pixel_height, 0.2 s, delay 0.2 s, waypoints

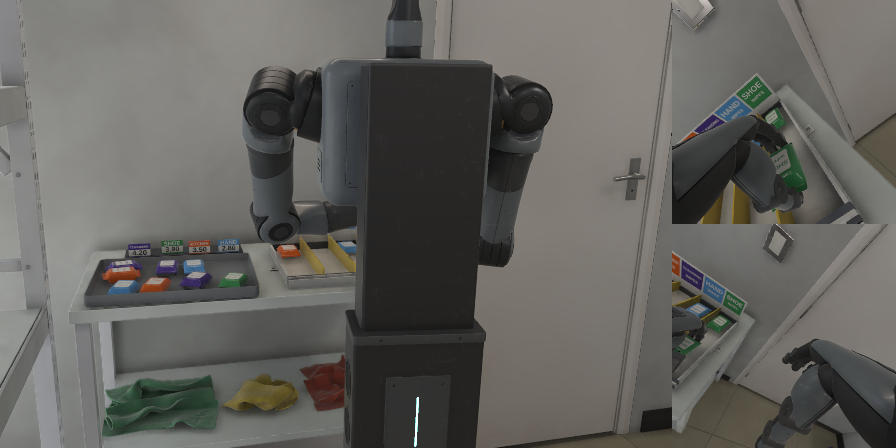R 391 259 1530, 0 100 0, -10 0 99, 96, tips 17 -13 122, 29 106 123, 6 107 125, -18 107 121. L 165 443 1560, 0 100 0, 24 0 -97, 56, tips 17 -11 124, 27 -83 125, 6 -83 124, -13 -41 66. Base. Camera 511, 0 24 97, 100 -2 0

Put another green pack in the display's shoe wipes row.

R491179252 L396248063500500500498t500497500i500501500m500501500r500500499
